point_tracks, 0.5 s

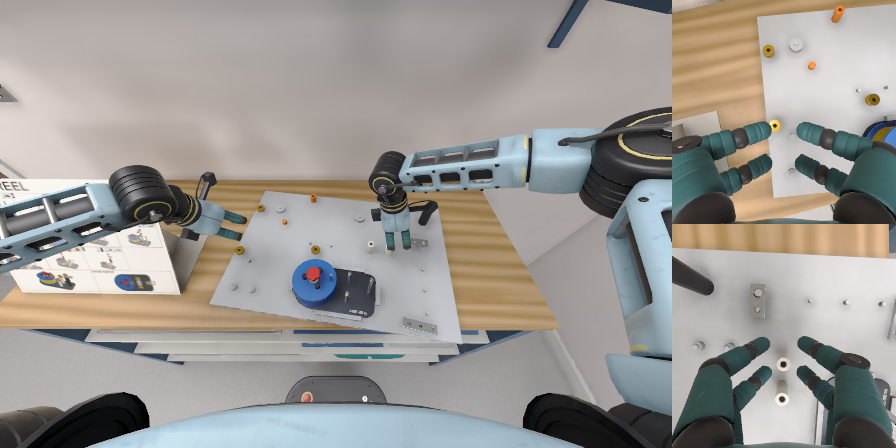R 167 40 597, 29 62 73, -9 78 -62, 28, tips 18 -22 131, 19 22 131, -19 22 131, -19 -22 131. L -264 9 551, 11 24 97, 97 20 -16, 21, tips 19 18 109, 19 -18 109, -19 -19 109, -19 19 109. Base. Head 0 52. Camera 582, 0 -62 -78
0: (393.3, 208.1, 0.510)
1: (396.9, 230.9, 0.612)
2: (398.4, 245.6, 0.583)
3: (0.018, -0.022, 0.131)
4: (0.019, 0.022, 0.131)
5: (-0.019, 0.022, 0.131)
6: (-0.019, -0.022, 0.131)
10: (192.2, 212.9, 0.435)
11: (235.0, 228.2, 0.547)
12: (220.3, 224.9, 0.554)
13: (0.019, 0.018, 0.109)
14: (0.019, -0.018, 0.109)
15: (-0.019, -0.019, 0.109)
16: (-0.019, 0.019, 0.109)
base: (0.000, 0.000, 0.000)
head: (0.001, 0.899)

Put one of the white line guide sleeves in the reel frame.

0: (392.3, 211.0, 0.516)
1: (396.3, 232.8, 0.619)
2: (397.7, 247.4, 0.590)
4: (0.019, 0.022, 0.130)
10: (191.9, 213.0, 0.434)
11: (234.8, 228.3, 0.547)
12: (220.1, 225.0, 0.553)
14: (0.019, -0.019, 0.109)
16: (-0.019, 0.018, 0.109)
